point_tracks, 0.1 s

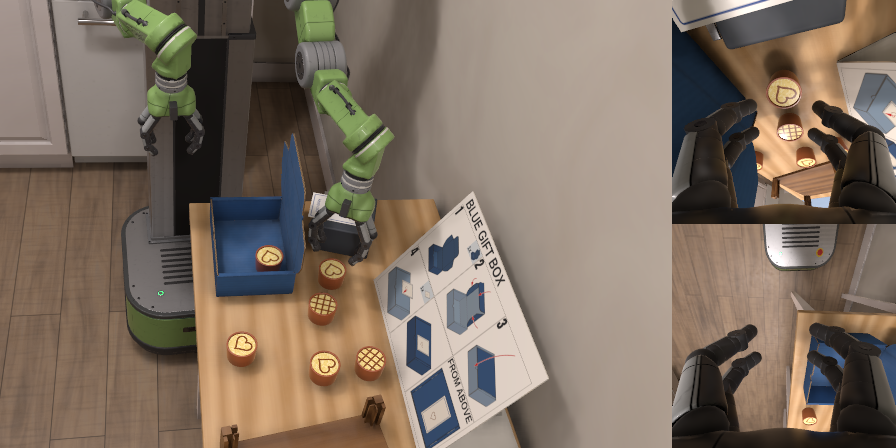R -339 -167 1620, -14 68 72, 96 -7 26, 58, tips 18 -37 147, 18 36 147, -18 36 147, -18 -36 147. L 4 48 1578, -22 81 54, 93 35 -14, 61, tips 19 39 146, 18 -38 146, -18 -38 147, -18 38 147. Base. Camera 1264, 14 -69 -71
0: (170.4, 95.5, 1.534)
1: (151.6, 142.9, 1.610)
2: (189.8, 141.3, 1.630)
3: (0.018, -0.037, 0.147)
4: (0.018, 0.036, 0.147)
5: (-0.018, 0.036, 0.147)
6: (-0.018, -0.036, 0.147)
10: (350.8, 197.5, 1.512)
11: (355.5, 254.0, 1.572)
12: (318.2, 239.7, 1.583)
13: (0.019, 0.039, 0.146)
14: (0.018, -0.038, 0.146)
15: (-0.018, -0.038, 0.147)
16: (-0.018, 0.038, 0.147)
base: (0.000, 0.000, 0.000)

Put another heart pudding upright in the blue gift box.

0: (170.5, 95.7, 1.534)
1: (151.5, 143.0, 1.609)
2: (190.0, 141.4, 1.630)
4: (0.018, 0.037, 0.147)
5: (-0.018, 0.037, 0.147)
6: (-0.018, -0.037, 0.147)
10: (348.6, 207.6, 1.535)
11: (353.8, 263.2, 1.594)
12: (316.0, 248.6, 1.606)
13: (0.019, 0.040, 0.146)
14: (0.018, -0.039, 0.146)
15: (-0.018, -0.040, 0.147)
16: (-0.018, 0.040, 0.147)
